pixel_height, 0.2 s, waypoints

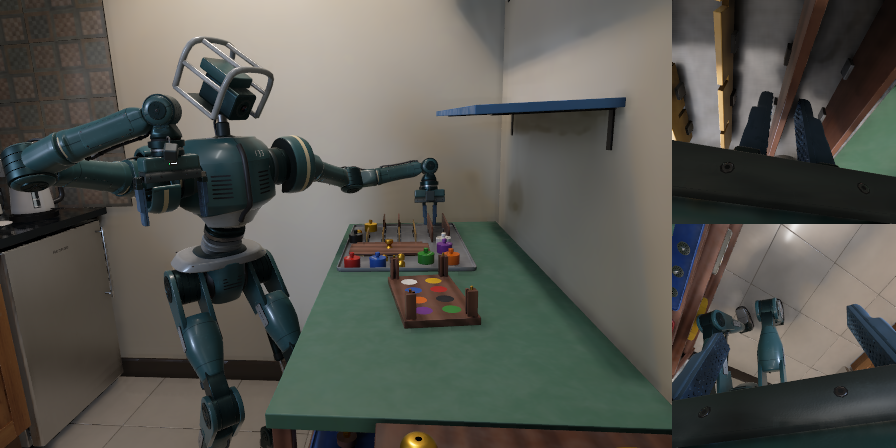R -338 173 926, 0 100 0, -80 0 -60, 110. L 337 389 1704, -3 98 -21, 99 0 -13, 22. Base. Camera 443, -1 22 98, 100 5 0

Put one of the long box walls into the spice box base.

R175214270 L429221054500500500479 B500500500
